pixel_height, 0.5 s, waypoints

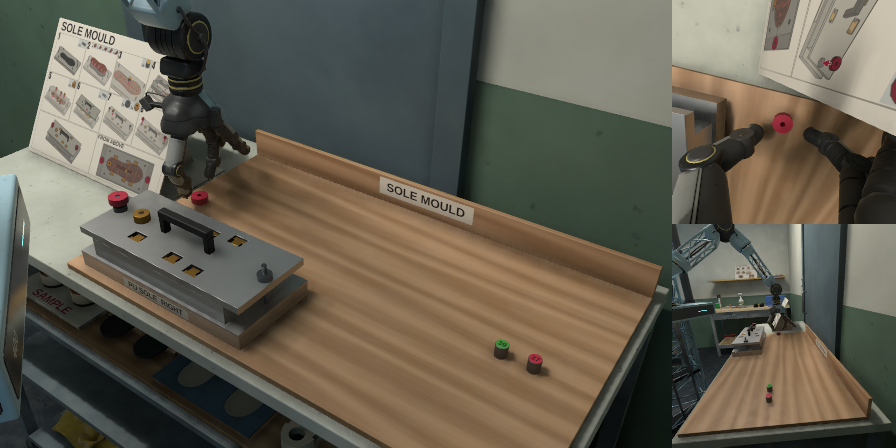R -266 660 1168, 0 100 0, 43 0 90, 53, tips 0 -39 175, 30 125 156, 0 37 178, -30 122 160. Base. Camera 729, 0 55 84, 100 0 0

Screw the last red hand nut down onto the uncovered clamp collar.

R198188042500500500488t500505500i500500500m500493499r500503497 B500500500
